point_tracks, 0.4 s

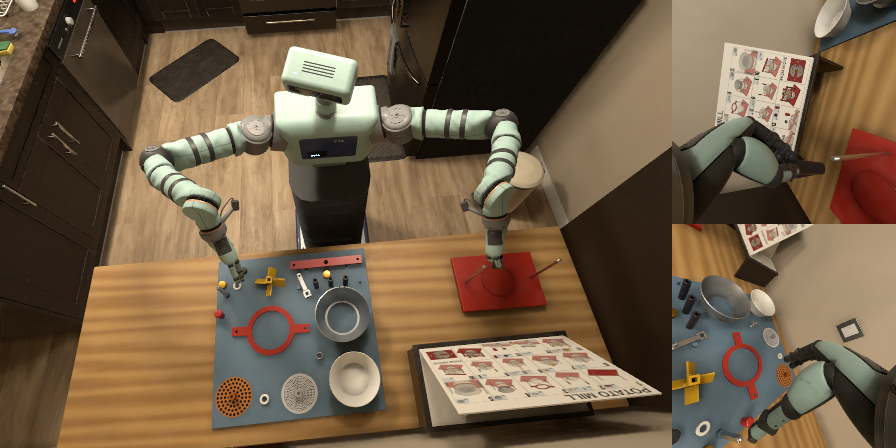R -281 109 971, -13 46 88, 49 80 -34, 81, tips 13 -10 103, 18 89 104, 3 90 105. L 436 91 972, 46 45 77, 19 -89 41, 7, tips 13 -28 104, 18 -44 105, 3 -51 105. Base. Camera 1207, -1 -43 -90
0: (225.6, 245.3, 0.865)
1: (224.7, 247.8, 0.988)
2: (239.2, 278.7, 0.953)
3: (0.013, -0.010, 0.103)
4: (0.018, 0.089, 0.104)
5: (0.003, 0.090, 0.105)
10: (489.3, 238.0, 0.880)
11: (494.8, 252.0, 0.977)
12: (494.7, 261.0, 0.966)
13: (0.013, -0.028, 0.104)
14: (0.018, -0.044, 0.105)
15: (0.003, -0.051, 0.105)
base: (0.000, 0.000, 0.000)

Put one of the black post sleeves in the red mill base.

0: (225.4, 245.3, 0.865)
1: (224.6, 247.8, 0.988)
2: (239.1, 278.7, 0.953)
10: (490.5, 238.1, 0.878)
11: (494.2, 253.3, 0.976)
12: (494.2, 260.1, 0.968)
13: (0.012, -0.039, 0.101)
14: (0.017, -0.040, 0.104)
15: (0.003, -0.044, 0.102)
